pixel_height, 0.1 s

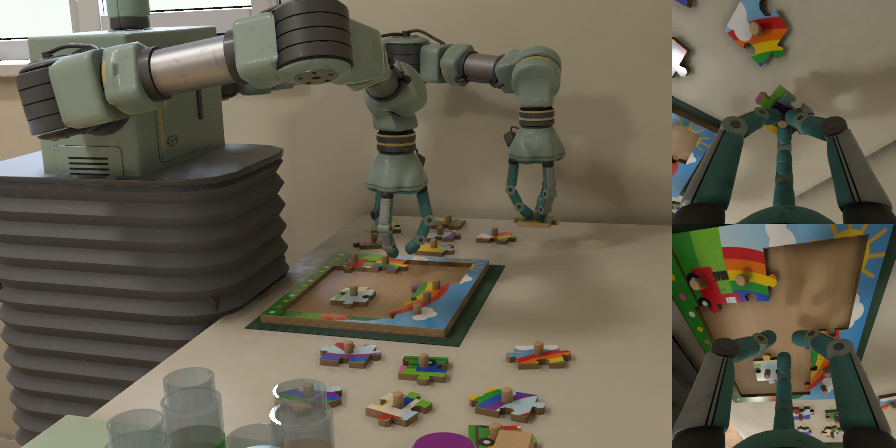R 78 372 1330, -2 100 1, 56 2 -83, 22, tips 0 -19 147, 16 10 147, -17 10 146. L 332 370 1503, 0 100 0, 67 0 74, 7, tips 0 10 146, 11 -6 146, -10 -5 146. Base. Camera 439, -1 24 97, 100 5 0

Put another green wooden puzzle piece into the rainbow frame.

R411259067500506500500i500500500m500500500 L506218071500504500493t500492496i490506494m511505494 B500500500
